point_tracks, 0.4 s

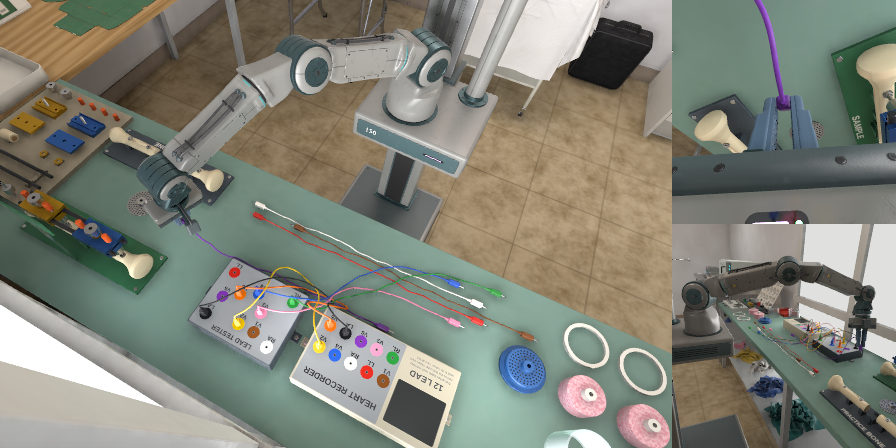R -370 -14 921, -21 33 92, -73 57 -38, 12. Base. Camera 958, 5 -51 -86
0: (172.1, 197.7, 0.810)
1: (186.9, 213.6, 0.927)
2: (175.2, 221.1, 0.915)
base: (0.000, 0.000, 0.000)

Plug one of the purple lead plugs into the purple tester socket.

0: (175.3, 201.2, 0.785)
1: (199.2, 235.1, 0.880)
2: (190.8, 238.9, 0.874)
